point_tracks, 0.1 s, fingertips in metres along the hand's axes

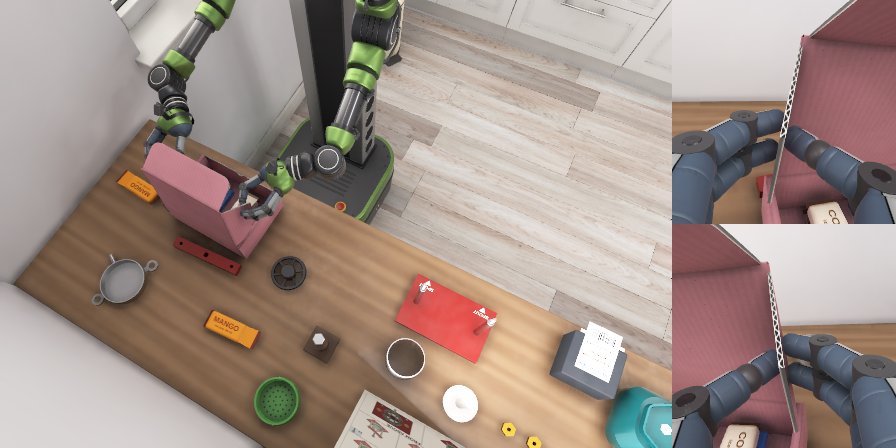R -448 -151 1130, -29 93 -22, -95 -25 20, 0, tips 0 -9 143, 12 6 144, -12 8 144. L -219 -32 1069, -69 72 -11, -72 -64 27, 0, tips 0 7 142, 12 -7 144, -12 -10 144. Base. Camera 1965, -5 -39 -92
0: (175.1, 121.2, 1.157)
1: (160.9, 163.9, 1.128)
2: (154.0, 162.1, 1.132)
3 thumb: (0.000, -0.009, 0.143)
4 index: (0.012, 0.006, 0.144)
5 middle: (-0.012, 0.008, 0.144)
10: (278.7, 174.3, 1.082)
11: (240.7, 207.1, 1.071)
12: (246.2, 212.4, 1.066)
13 thumb: (0.000, 0.007, 0.142)
14 index: (0.012, -0.007, 0.144)
15 middle: (-0.012, -0.010, 0.144)
base: (0.000, 0.000, 0.000)

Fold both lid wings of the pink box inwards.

0: (185.0, 123.1, 1.158)
1: (170.8, 165.7, 1.129)
2: (163.9, 163.9, 1.133)
3 thumb: (0.000, -0.001, 0.140)
4 index: (0.012, -0.002, 0.142)
5 middle: (-0.012, -0.003, 0.140)
10: (272.8, 168.0, 1.096)
11: (235.2, 200.3, 1.085)
12: (240.7, 205.6, 1.080)
13 thumb: (0.000, 0.002, 0.139)
14 index: (0.012, 0.002, 0.141)
15 middle: (-0.012, -0.003, 0.142)
